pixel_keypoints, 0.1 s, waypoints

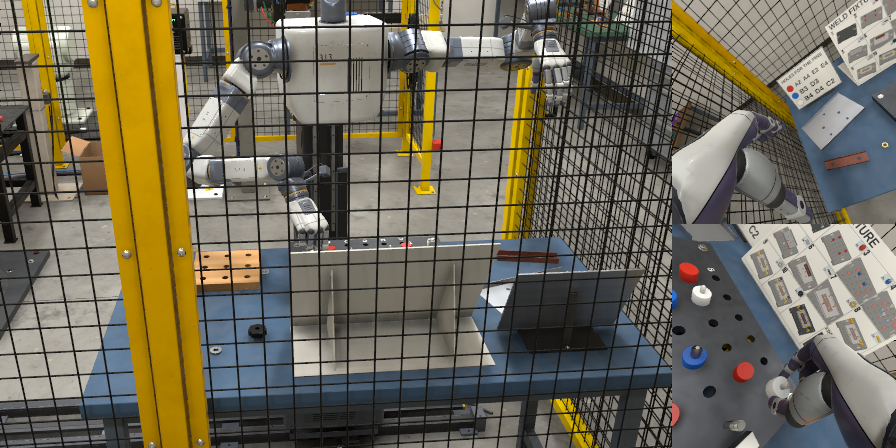R -50 71 1793, 0 91 41, 57 34 -75, 12, tips 15 27 124, 15 63 125, 7 45 62, -10 43 56, -22 41 51. L 528 -329 1872, 0 91 41, -16 -41 90, 96, tips 15 12 123, 21 -106 124, 4 -106 125, -13 -107 122, -28 -104 102. Base. Camera 910, 0 -91 -42

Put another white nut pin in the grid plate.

R504467505502532502506536507t502522492i503479492m500500500r500500500l500500501 L710236500695298500714315500 B500500500
